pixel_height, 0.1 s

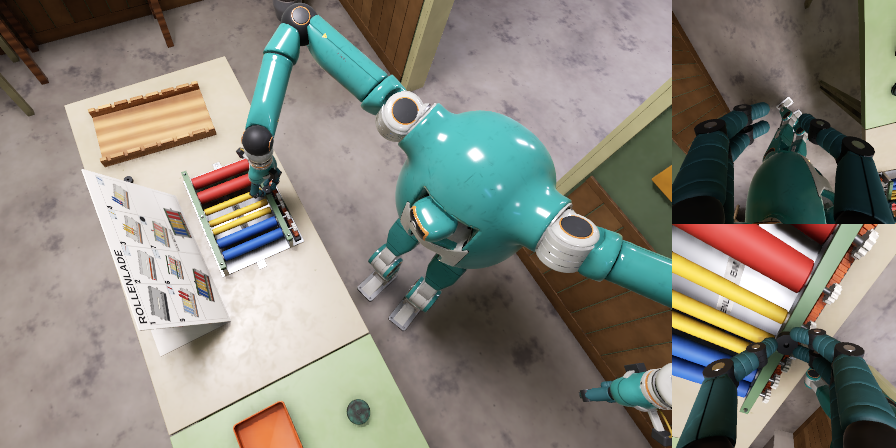R -132 1068 585, 0 100 0, 55 0 83, 14, tips 0 -16 145, 12 15 146, -12 17 146. L 561 837 34, -1 100 0, -99 -1 -11, 32, tips 0 25 145, 12 -24 147, -12 -24 147. Base. Camera 1147, 6 91 41, 100 -7 0

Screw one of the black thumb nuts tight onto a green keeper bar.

R265188079499519500486t500527485i500481492m500478490 L598392310500500500499t500500500i500500500m500500500 B500500500
